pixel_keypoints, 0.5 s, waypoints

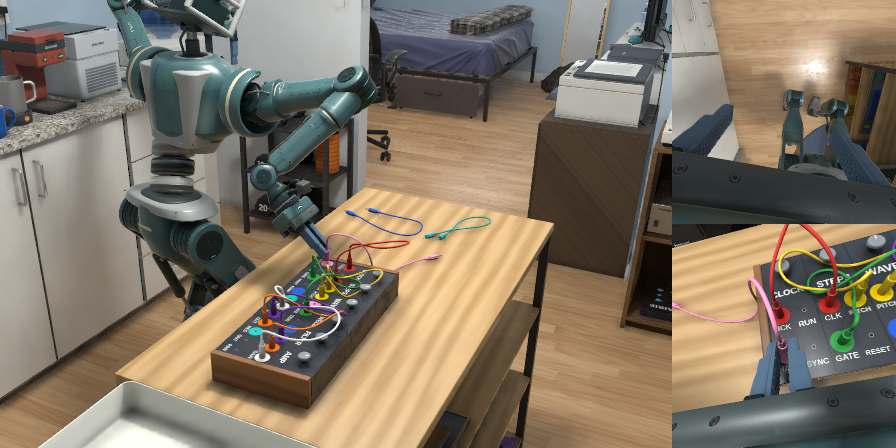R -29 57 1659, 64 77 0, -43 36 -83, 11. L -368 -536 2377, 0 91 41, 74 28 -61, 110. Base. Camera 1621, 1 -91 -41

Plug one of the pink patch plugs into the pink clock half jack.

R453485503488543501484549507 L384195500
